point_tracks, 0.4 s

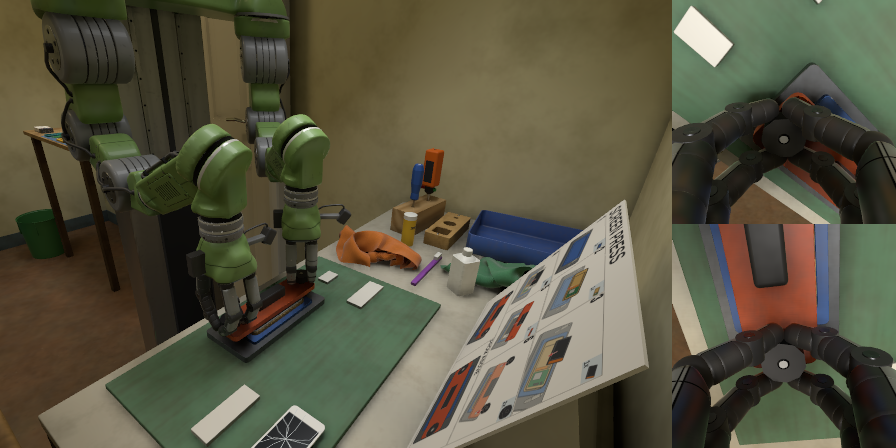R -166 150 560, -4 91 40, 76 29 -59, 0, tips 20 -7 144, 18 8 146, -18 9 146, -18 -8 146. L -68 99 688, -4 92 40, 13 40 -91, 2, tips 20 6 144, 18 -12 146, -18 -4 144, -18 10 146. Base. Camera 430, 4 -92 -40
0: (223.2, 251.3, 0.511)
1: (225.8, 315.9, 0.566)
2: (233.2, 321.6, 0.554)
3: (0.020, -0.007, 0.144)
4: (0.018, 0.008, 0.146)
5: (-0.018, 0.009, 0.146)
6: (-0.018, -0.008, 0.146)
10: (300.0, 216.9, 0.640)
11: (300.0, 277.2, 0.678)
12: (299.6, 271.3, 0.698)
13: (0.020, 0.006, 0.144)
14: (0.018, -0.012, 0.146)
15: (-0.018, -0.004, 0.144)
16: (-0.018, 0.010, 0.146)
base: (0.000, 0.000, 0.000)

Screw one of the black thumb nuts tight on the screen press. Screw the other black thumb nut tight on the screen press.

0: (223.0, 250.8, 0.511)
1: (226.5, 314.9, 0.566)
2: (232.2, 321.5, 0.553)
3: (0.019, 0.003, 0.140)
4: (0.018, -0.011, 0.136)
5: (-0.018, -0.011, 0.136)
6: (-0.018, 0.011, 0.136)
10: (300.3, 216.8, 0.640)
11: (300.4, 277.7, 0.677)
12: (299.9, 270.8, 0.699)
13: (0.019, 0.010, 0.146)
14: (0.018, -0.010, 0.146)
15: (-0.018, -0.010, 0.146)
